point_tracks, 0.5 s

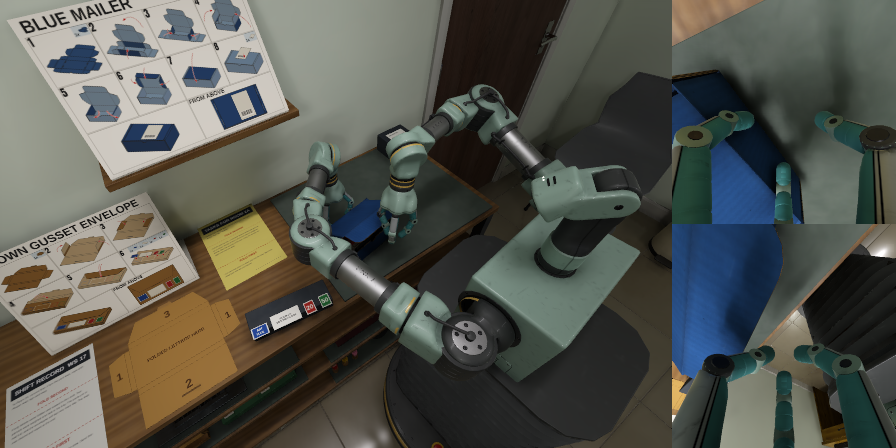R 157 27 872, -1 80 60, 67 45 -59, 26, tips 0 -20 147, 18 11 147, -18 11 147. L -9 -30 1072, 10 66 74, -68 -50 54, 74, tips 0 45 146, 39 -22 146, -39 -23 146. Base. Camera 862, -6 -63 -77
0: (398.6, 195.5, 0.799)
1: (386.4, 229.2, 0.885)
2: (399.5, 237.1, 0.858)
3: (0.000, -0.020, 0.147)
4: (0.018, 0.011, 0.147)
5: (-0.018, 0.011, 0.147)
10: (328.2, 187.2, 0.982)
11: (323.1, 207.3, 1.097)
12: (342.2, 221.0, 1.047)
13: (0.000, 0.045, 0.146)
14: (0.039, -0.022, 0.146)
15: (-0.039, -0.023, 0.146)
base: (0.000, 0.000, 0.000)

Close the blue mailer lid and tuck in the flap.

0: (391.3, 193.5, 0.818)
1: (382.5, 228.2, 0.898)
2: (389.2, 232.4, 0.884)
3: (0.000, -0.008, 0.147)
4: (0.009, 0.005, 0.147)
5: (-0.009, 0.005, 0.147)
10: (328.3, 187.3, 0.983)
11: (323.2, 207.4, 1.097)
12: (342.4, 221.1, 1.047)
13: (0.000, 0.046, 0.146)
15: (-0.039, -0.023, 0.147)
